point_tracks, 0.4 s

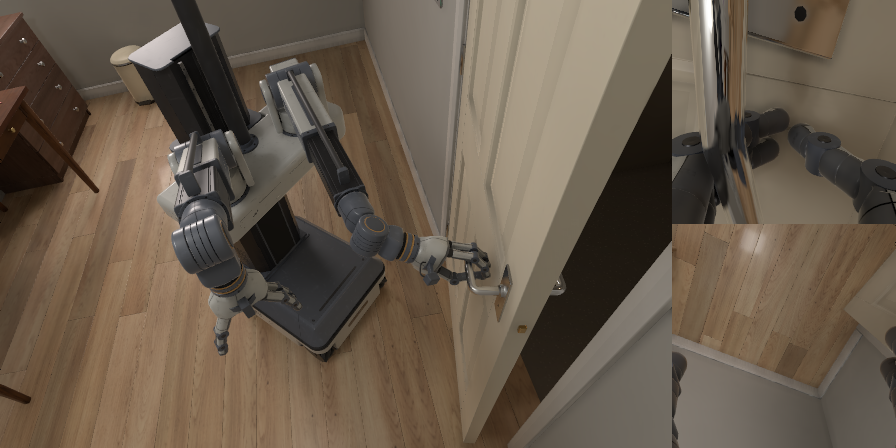R -138 178 744, 16 62 77, 82 -52 25, 126, tips 0 -75 146, 12 74 147, -12 74 147. L 298 96 852, 95 30 10, -29 71 64, 2, tips 0 11 145, 12 -5 145, -12 -10 146. Camera 1730, -15 -61 -77
0: (234.9, 289.2, 0.652)
1: (221.8, 346.8, 0.726)
2: (292.2, 299.3, 0.763)
3: (0.000, -0.075, 0.146)
4: (0.012, 0.074, 0.147)
5: (-0.012, 0.074, 0.147)
10: (425.9, 253.0, 0.840)
11: (477.6, 273.4, 0.858)
12: (483.0, 266.6, 0.845)
13: (0.000, 0.011, 0.145)
14: (0.012, -0.005, 0.145)
15: (-0.012, -0.010, 0.146)

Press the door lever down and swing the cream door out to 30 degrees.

0: (235.1, 289.6, 0.652)
1: (222.0, 347.1, 0.726)
2: (292.3, 299.6, 0.763)
10: (418.9, 245.6, 0.821)
11: (471.0, 262.5, 0.847)
12: (476.9, 256.7, 0.830)
14: (0.012, -0.006, 0.146)
15: (-0.012, -0.011, 0.147)
